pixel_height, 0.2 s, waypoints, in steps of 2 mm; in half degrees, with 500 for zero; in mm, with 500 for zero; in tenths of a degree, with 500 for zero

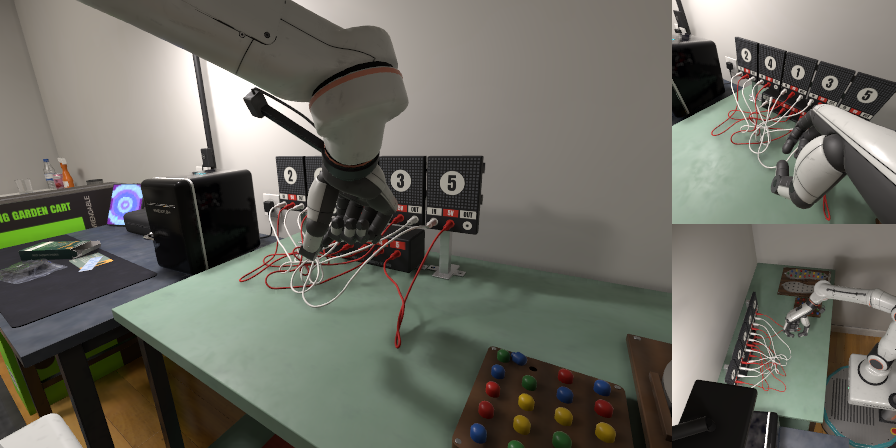R -36 188 495, -37 91 19, 44 -1 90, 4, tips 25 49 154, 25 86 157, 9 62 105, -14 57 93, -30 55 85. Base. Camera 1097, -2 28 96, 100 6 0

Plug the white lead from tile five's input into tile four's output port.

R318257447500500500501t500499500i500500500m500500500r500501499l501500499 B499500500
